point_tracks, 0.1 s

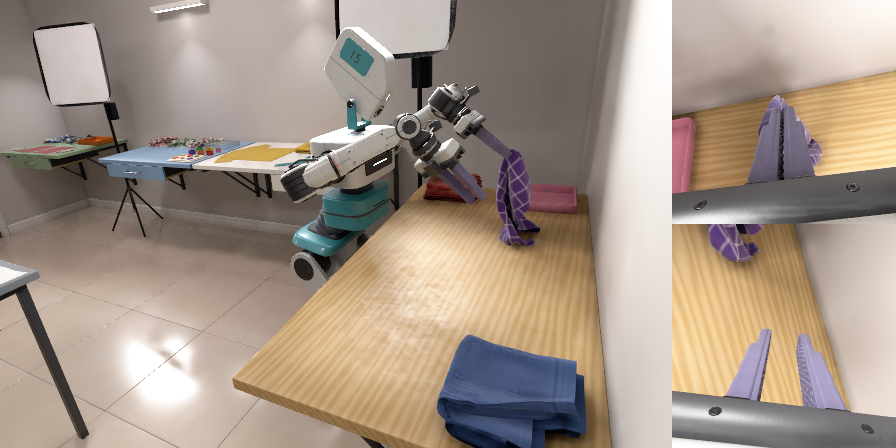R 361 -71 1074, 73 65 21, 43 -19 -88, 30. L 510 -210 1232, 72 67 -18, -53 36 -77, 2. Base. Camera 1369, -8 -92 -38
0: (443.0, 164.0, 1.049)
1: (467.2, 197.9, 1.096)
2: (481.1, 193.1, 1.052)
10: (474.7, 127.2, 1.253)
11: (505.2, 153.5, 1.223)
12: (506.7, 151.8, 1.240)
base: (0.000, 0.000, 0.000)

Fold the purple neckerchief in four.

0: (443.0, 163.9, 1.049)
1: (467.2, 197.9, 1.096)
2: (481.1, 193.0, 1.052)
10: (466.2, 132.1, 1.270)
11: (495.5, 158.8, 1.242)
12: (497.1, 157.0, 1.259)
